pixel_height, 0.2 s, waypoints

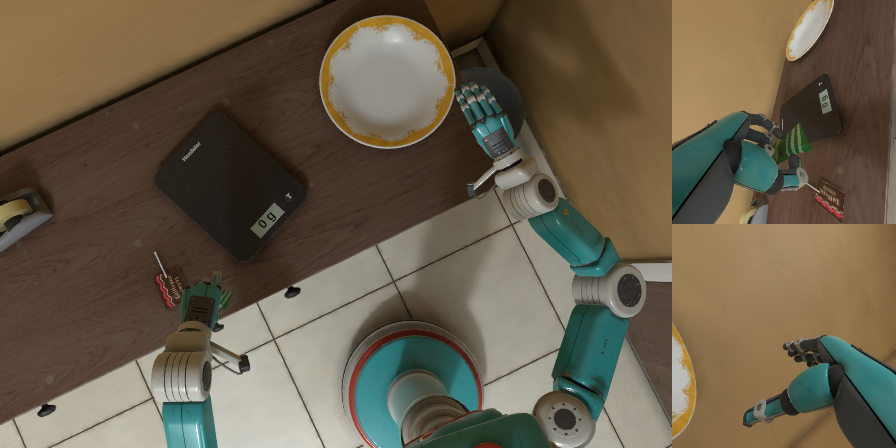R 196 890 245, -28 46 84, -49 -82 29, 63, tips 10 -8 81, 14 69 82, 3 70 83, -8 70 80, -19 69 68. L -177 884 -38, -9 99 9, -16 8 -98, 13, tips 11 -17 72, 10 -49 73, 4 -30 41, -6 -28 37, -14 -28 33. Camera 1045, 0 100 8, 100 0 0

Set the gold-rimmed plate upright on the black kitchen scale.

R469107127476507515500t500500500r500500500 L213296160500500500487t500495498i501507497m500500500r500500500l500500500
